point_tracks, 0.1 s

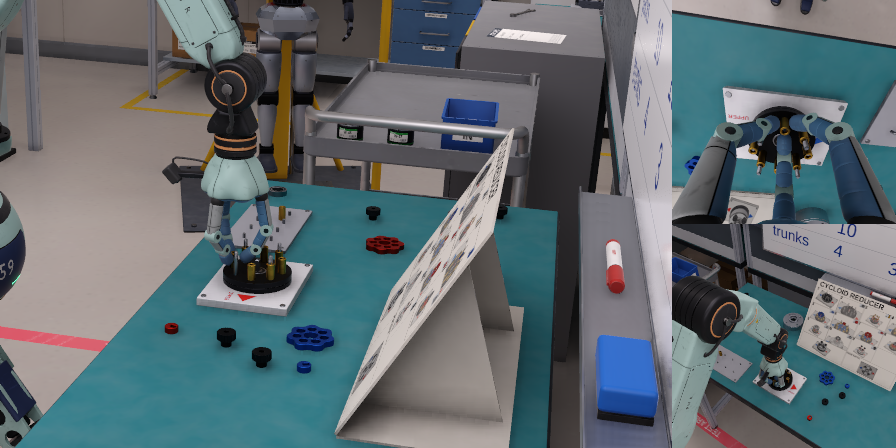R -148 41 1622, -4 94 34, 56 -26 79, 15, tips 0 -14 146, 14 8 146, -13 8 146. Base. Camera 656, 5 -94 -34
0: (234.0, 172.5, 1.581)
1: (225.5, 254.9, 1.609)
2: (240.6, 248.1, 1.636)
3: (0.000, -0.014, 0.146)
4: (0.014, 0.008, 0.146)
5: (-0.013, 0.008, 0.146)
base: (0.000, 0.000, 0.000)

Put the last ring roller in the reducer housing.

0: (234.1, 168.4, 1.579)
1: (225.3, 251.1, 1.606)
2: (240.8, 244.2, 1.634)
3: (0.000, -0.016, 0.146)
4: (0.014, 0.008, 0.147)
